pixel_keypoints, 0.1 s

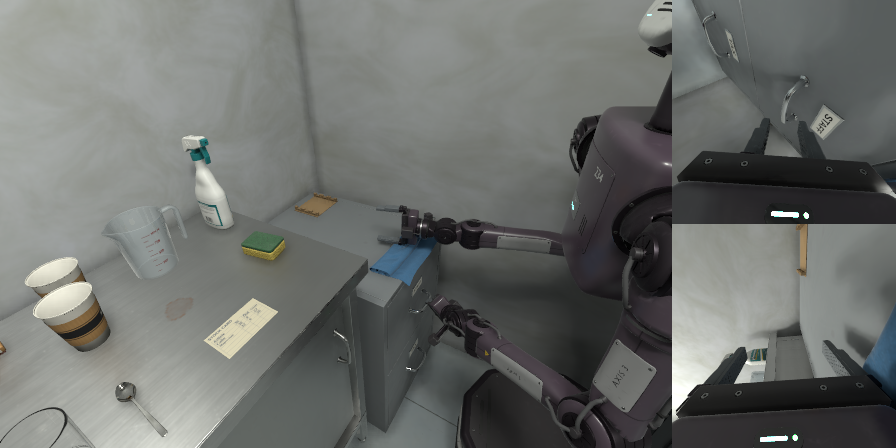R 150 -1 1091, -93 -11 34, 10 84 54, 109. L 321 273 1069, -10 6 99, -64 -77 -1, 40. Base. Camera 1401, -9 -84 -54

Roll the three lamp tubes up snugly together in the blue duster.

R581504499544471497545523502 L613635500 B500500500
